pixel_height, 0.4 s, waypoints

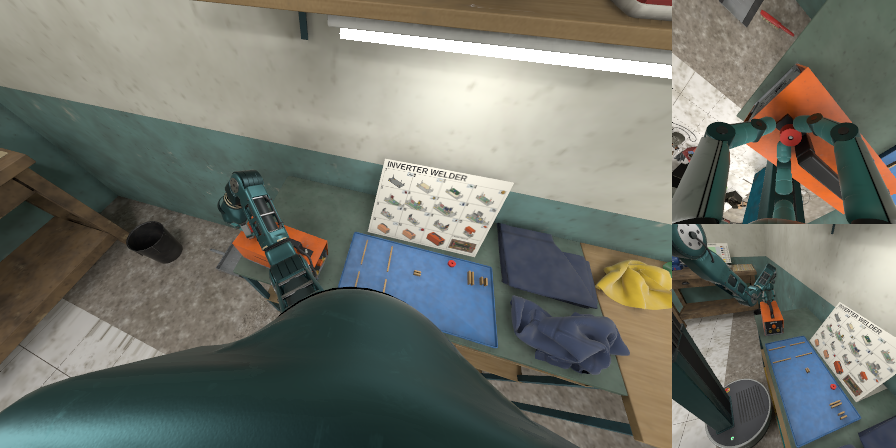R -297 657 400, 0 100 0, 100 0 -10, 26, tips 0 -20 151, 19 11 152, -20 11 152. Base. Camera 804, 0 84 54, 100 0 0

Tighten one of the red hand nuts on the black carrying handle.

R249226147500563500489t500500500i497498499m504498498 B500500500
